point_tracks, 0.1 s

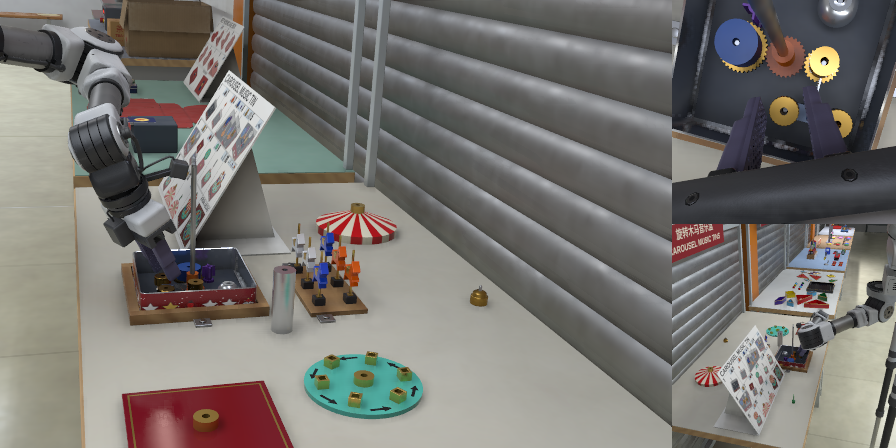R -258 64 1205, 27 77 57, 68 26 -68, 31. Base. Camera 509, 7 -95 -31
0: (129.8, 202.9, 1.137)
1: (154.4, 260.8, 1.223)
2: (172.6, 271.0, 1.188)
base: (0.000, 0.000, 0.000)

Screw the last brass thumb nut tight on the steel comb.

0: (143.8, 207.0, 1.123)
1: (148.2, 262.6, 1.213)
2: (178.4, 268.7, 1.199)
